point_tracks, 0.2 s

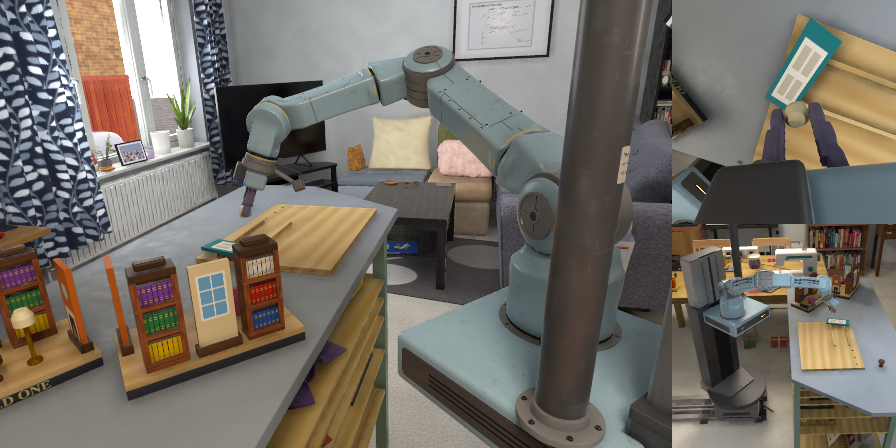R -190 -30 969, -31 93 22, -23 -30 93, 25. Camera 393, -4 -95 -32
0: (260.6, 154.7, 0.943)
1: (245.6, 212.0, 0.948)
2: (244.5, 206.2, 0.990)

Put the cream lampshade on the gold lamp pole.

0: (250.4, 155.8, 0.894)
1: (235.9, 216.5, 0.897)
2: (233.1, 210.8, 0.936)
